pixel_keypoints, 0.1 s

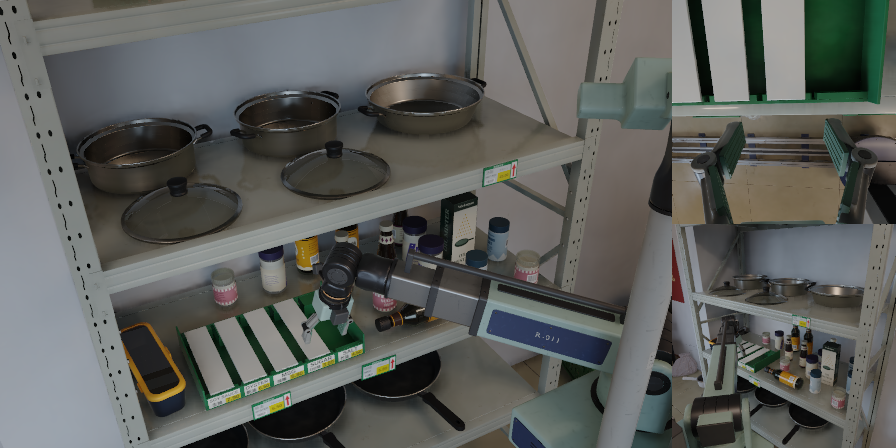R -26 246 1466, -17 72 67, 90 -16 40, 76. Base. Camera 1075, -5 -86 -51

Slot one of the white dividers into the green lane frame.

R505598530469652522504648524
